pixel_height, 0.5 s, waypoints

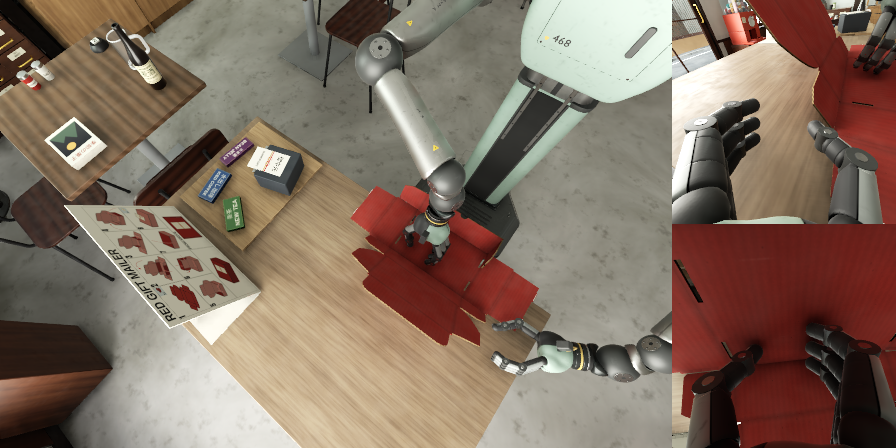R 193 870 258, -9 96 -26, 81 -8 -58, 49, tips 0 -34 145, 23 33 146, 0 33 146, -23 33 146. L 357 851 6, -94 28 18, 24 19 95, 55, tips 0 37 145, 23 -36 146, 0 -36 147, -23 -36 146. Base. Camera 894, -6 93 36, 100 6 0

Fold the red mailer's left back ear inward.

R419249008499499498505t500496502i500504502m500500500r500500500 L479325047512503497500t500500500i500500500m500500500r500500500 B500500500
